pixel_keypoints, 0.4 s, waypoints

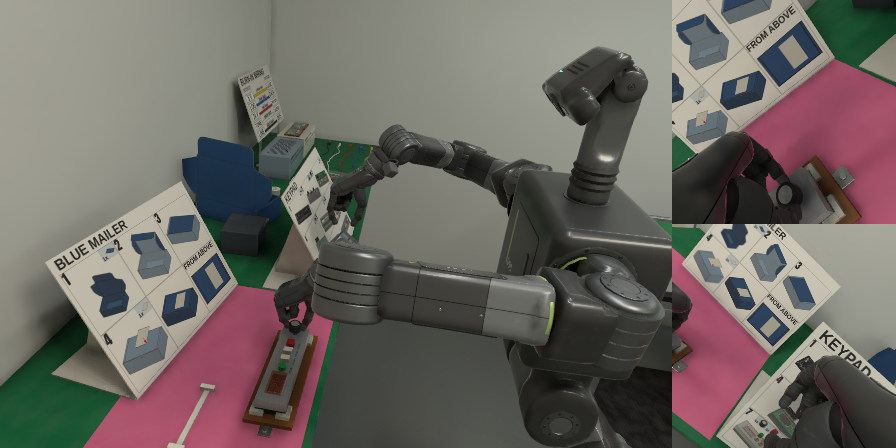R 20 -8 1173, -9 90 43, -99 -10 2, 16, tips 15 25 124, 15 69 125, 7 44 74, -10 40 66, -21 39 60. L -87 215 1042, -3 90 43, 97 12 -20, 10, tips 15 -30 124, 15 -65 125, 7 -45 63, -10 -43 56, -22 -42 51. Base. Camera 726, 8 -89 -44

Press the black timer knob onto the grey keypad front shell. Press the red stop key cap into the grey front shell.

R512424500517496500499492500t500500500i500500500m500500499r500500499l500499500 L459581504463653504454651502t502482494i503518494m500500500r500501500l501501501 B500500500
